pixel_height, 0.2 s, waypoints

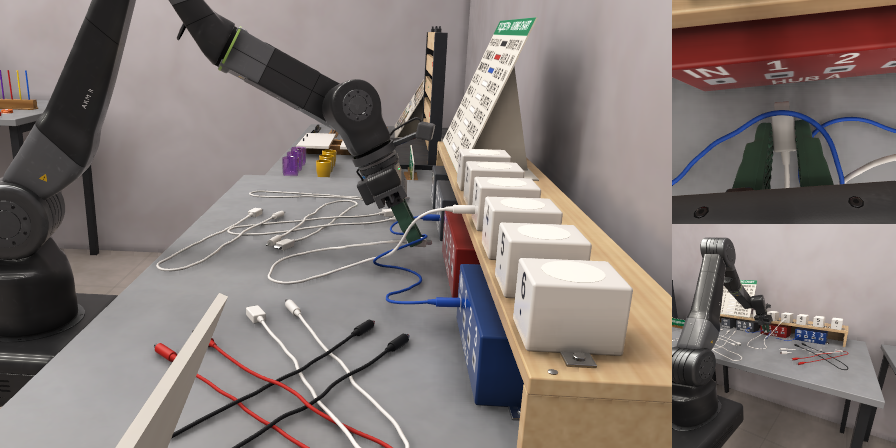R 127 309 984, 45 89 -5, -10 -1 -99, 17. Base. Camera 362, 0 28 96, 100 -1 0

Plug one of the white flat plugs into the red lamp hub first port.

R419238047500499499493 B500500500
